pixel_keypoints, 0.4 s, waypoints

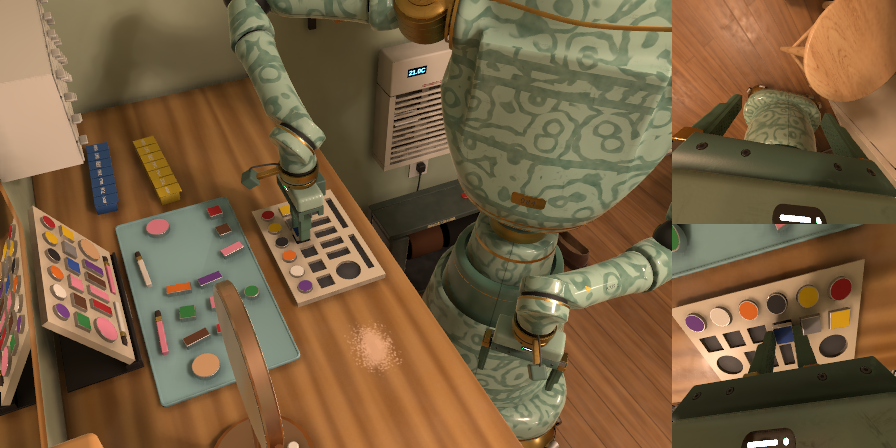R -66 7 1152, -1 71 70, -41 -64 65, 25. L 324 267 1109, -1 71 70, -93 -26 25, 110. Base. Camera 1651, 1 -71 -70

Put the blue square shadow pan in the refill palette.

R462435505468518506460497503 B500500500
